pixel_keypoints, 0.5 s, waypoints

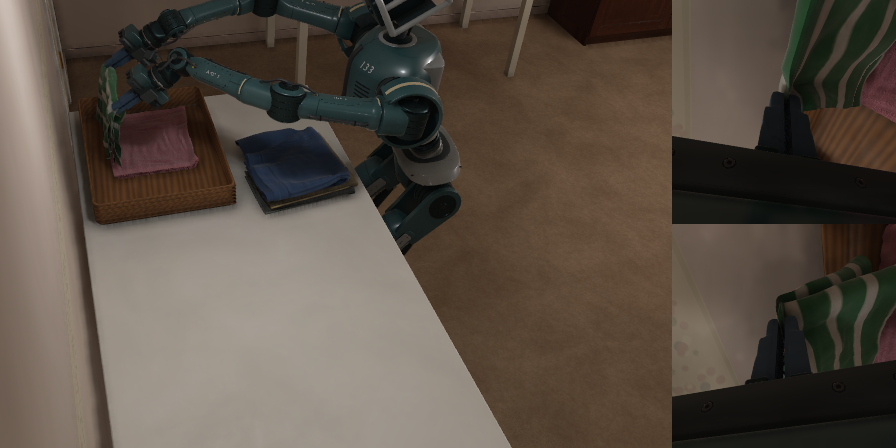R -621 -439 2068, -85 50 19, 46 51 73, 4. L -560 -300 1928, -84 51 19, 47 50 73, 3. Base. Camera 2097, 7 -74 -66

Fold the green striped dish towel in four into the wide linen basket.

R307233503268262501276274504 L315293503281334501277328504 B500500500
